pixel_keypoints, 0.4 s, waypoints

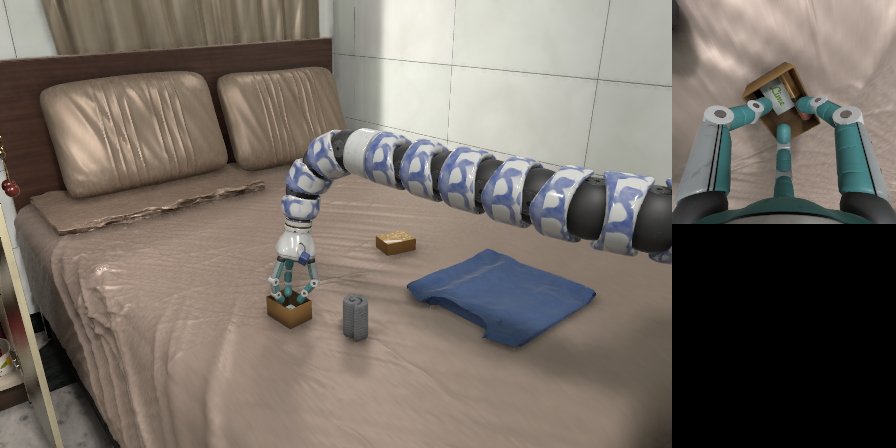R -103 159 1246, -13 96 23, -96 -18 23, 33, tips 0 -24 147, 22 13 147, -21 12 146. Camera 668, -2 -93 -38

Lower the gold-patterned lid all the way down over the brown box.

R462519499470600499441590502t500488500i509505500m489506500
